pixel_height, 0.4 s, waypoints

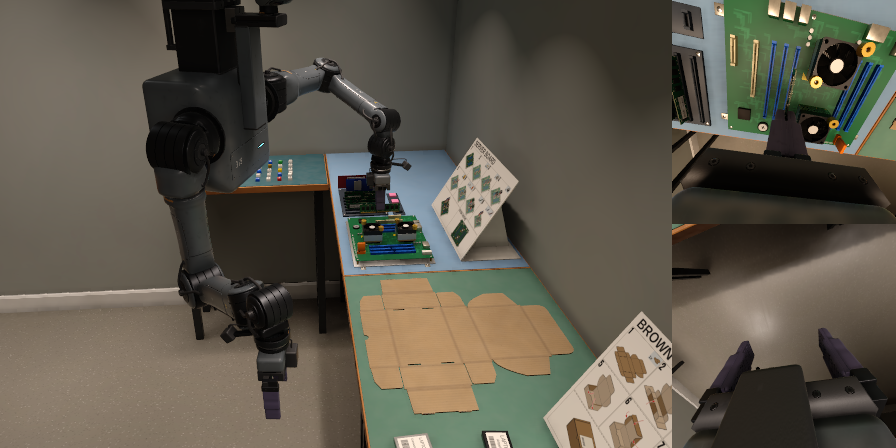R -128 798 852, 0 100 0, -4 0 -100, 94. L 137 780 1702, 0 100 0, 7 0 -100, 2. Base. Camera 897, -1 45 90, 100 1 0

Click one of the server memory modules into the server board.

R276392099500500500500 L390218123500500500498
